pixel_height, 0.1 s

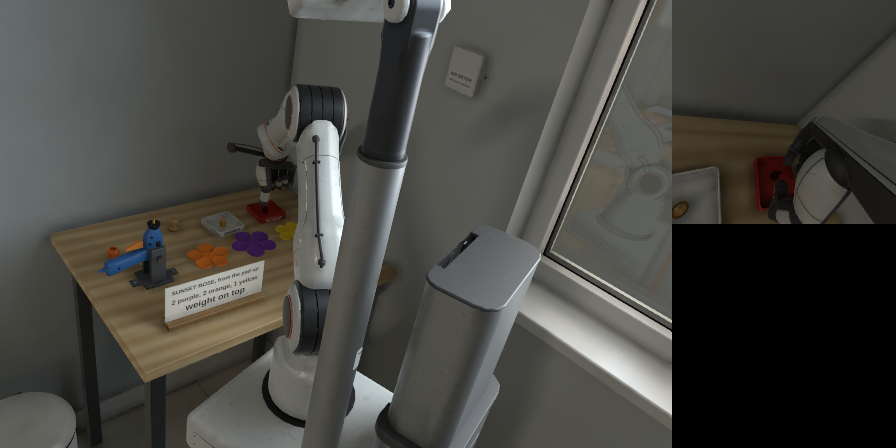R -83 806 1454, 0 100 -1, 0 1 100, 14, tips 24 42 155, 24 92 157, 9 62 103, -14 56 91, -31 57 82. Base. Camera 859, 8 50 86, 99 -16 0

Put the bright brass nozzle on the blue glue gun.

R260198062500482501501t500499500i500500500m500500503r499500502l500499502 B500500500
